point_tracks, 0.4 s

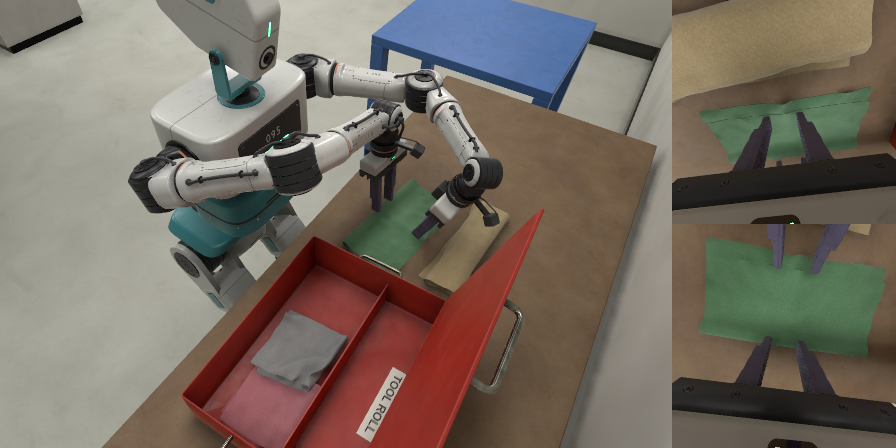R 120 -60 1182, 5 68 73, -65 58 -49, 42. L 217 7 1131, -29 42 86, -65 57 -50, 42. Base. Camera 904, 1 -65 -76
0: (382.6, 163.9, 1.094)
1: (388.6, 193.4, 1.197)
2: (374.3, 206.7, 1.167)
10: (447.1, 203.9, 1.028)
11: (415.7, 233.1, 1.116)
12: (429.7, 218.7, 1.147)
base: (0.000, 0.000, 0.000)

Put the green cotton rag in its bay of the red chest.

0: (381.5, 170.9, 1.112)
1: (387.5, 199.4, 1.215)
2: (373.4, 212.6, 1.184)
10: (444.1, 208.7, 1.044)
11: (413.5, 237.3, 1.132)
12: (427.3, 223.0, 1.162)
